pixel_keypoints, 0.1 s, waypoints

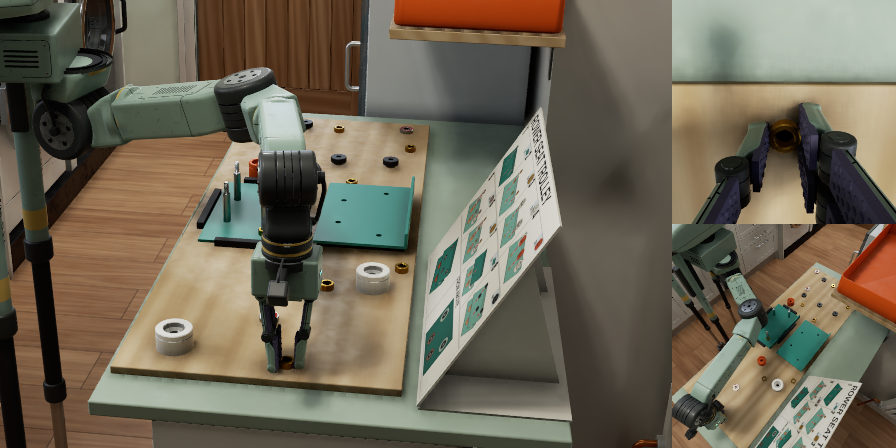R -64 168 1455, -2 91 42, -99 -7 10, 19. Base. Camera 796, 2 -91 -42

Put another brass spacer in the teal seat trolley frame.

R450537500460662500437659499 B500500500
